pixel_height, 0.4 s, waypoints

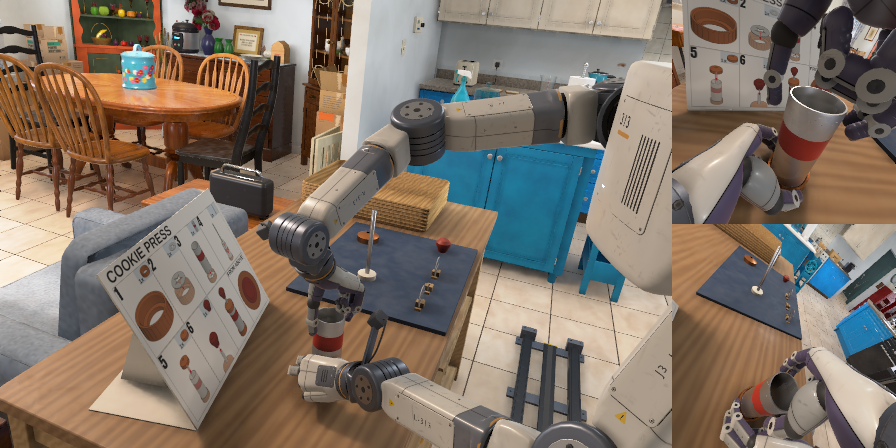R 32 524 808, 0 100 -1, 69 1 72, 66, tips 15 6 124, 23 88 126, 6 88 126, -10 40 66, -21 39 59. L 31 637 803, 11 67 74, 99 0 -14, 59, tips 15 -10 125, 24 -84 125, 6 -84 125, -11 -43 56, -22 -42 51. Base. Camera 656, 3 38 92, 100 -8 0

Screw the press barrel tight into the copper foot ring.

R328318133502397501499t500500500i500501500m500500500r500500499l500500501 L324371019500500500485t503467494i499517498m500515497r500500500l500500500
